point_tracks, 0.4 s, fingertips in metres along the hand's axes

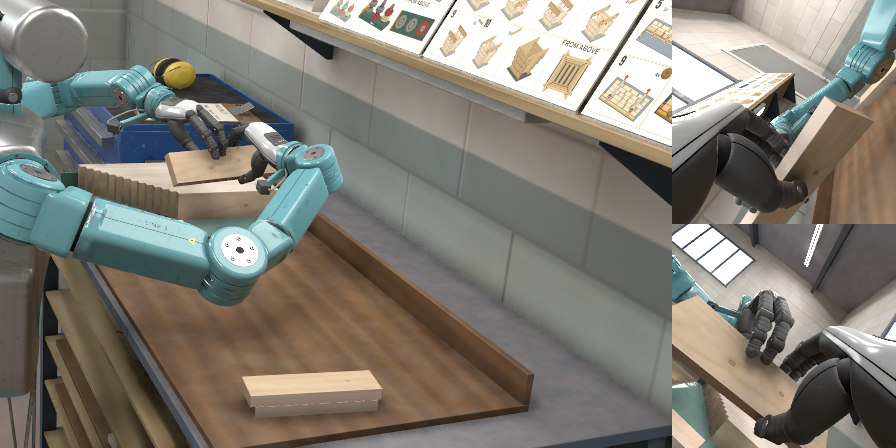R -179 -115 1885, -55 35 76, -31 -93 21, 51, tips 14 12 124, 20 79 125, 4 79 125. L -225 -123 1863, 55 83 2, -55 35 76, 24, tips 15 -26 124, 21 -64 125, 4 -65 125. Base. Camera 696, 10 -95 -31
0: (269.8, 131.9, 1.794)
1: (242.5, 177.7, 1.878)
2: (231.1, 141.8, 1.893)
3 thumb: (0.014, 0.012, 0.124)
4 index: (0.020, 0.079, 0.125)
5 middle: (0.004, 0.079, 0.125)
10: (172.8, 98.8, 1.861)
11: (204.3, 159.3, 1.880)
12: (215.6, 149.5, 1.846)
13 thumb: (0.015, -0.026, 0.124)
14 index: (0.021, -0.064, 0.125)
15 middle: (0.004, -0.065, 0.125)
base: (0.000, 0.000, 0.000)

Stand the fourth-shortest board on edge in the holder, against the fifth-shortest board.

0: (269.7, 131.7, 1.794)
1: (241.3, 173.7, 1.879)
2: (232.1, 145.3, 1.891)
3 thumb: (0.017, 0.053, 0.113)
4 index: (0.020, 0.053, 0.119)
5 middle: (0.004, 0.063, 0.121)
10: (173.2, 99.9, 1.860)
11: (206.3, 159.1, 1.874)
12: (214.4, 152.0, 1.850)
13 thumb: (0.015, -0.031, 0.124)
14 index: (0.021, -0.057, 0.125)
15 middle: (0.004, -0.057, 0.125)
